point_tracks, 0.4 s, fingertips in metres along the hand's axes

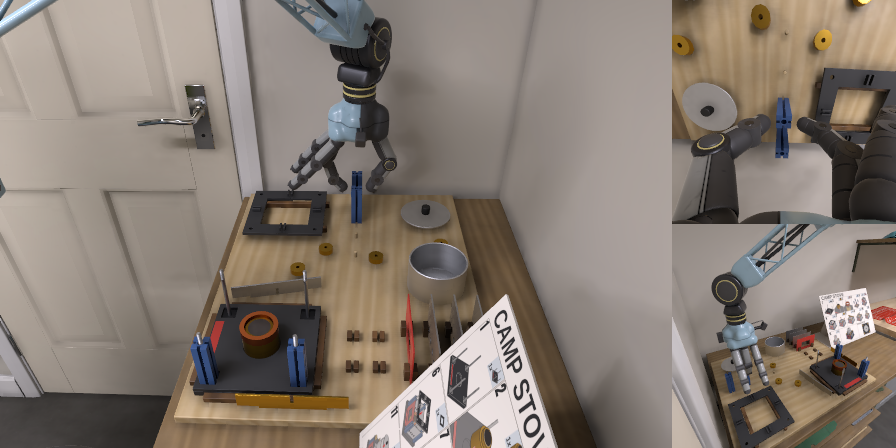R 42 -84 1019, 0 81 58, -100 -3 4, 35, tips 0 -30 176, 30 122 159, 0 28 178, -30 125 157. Base. Camera 634, -2 -81 -58
0: (357.4, 125.5, 0.949)
1: (369.6, 181.3, 1.017)
2: (342.0, 180.6, 1.020)
3 thumb: (0.000, -0.030, 0.176)
4 index: (0.030, 0.122, 0.159)
5 middle: (0.000, 0.028, 0.178)
6 ring: (-0.030, 0.125, 0.157)
base: (0.000, 0.000, 0.000)

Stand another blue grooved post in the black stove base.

0: (356.7, 133.8, 0.958)
1: (368.8, 188.5, 1.027)
2: (341.7, 187.8, 1.029)
3 thumb: (0.000, -0.031, 0.176)
4 index: (0.030, 0.125, 0.156)
